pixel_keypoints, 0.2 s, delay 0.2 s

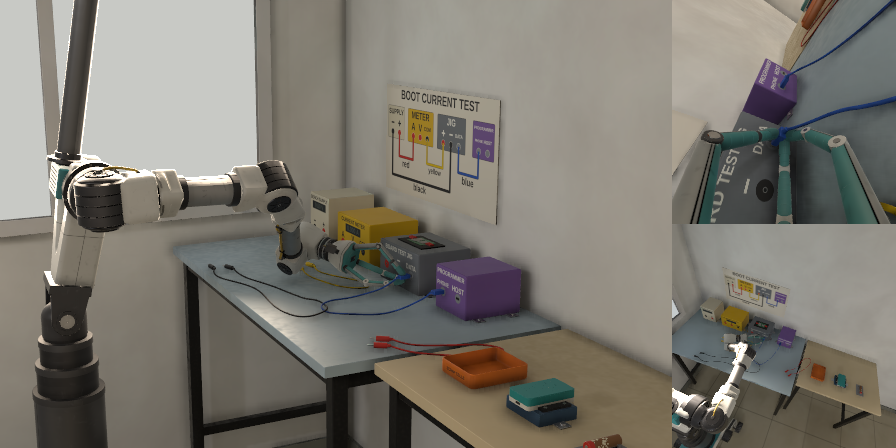R 159 134 2352, 82 32 -48, -14 92 37, 2, tips 0 -14 197, 4 2 199, -3 2 199. Base. Camera 695, 0 -97 -22

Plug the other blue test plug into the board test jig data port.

R526556502569555496564604506t500535484i453473466m547472466 B500500500
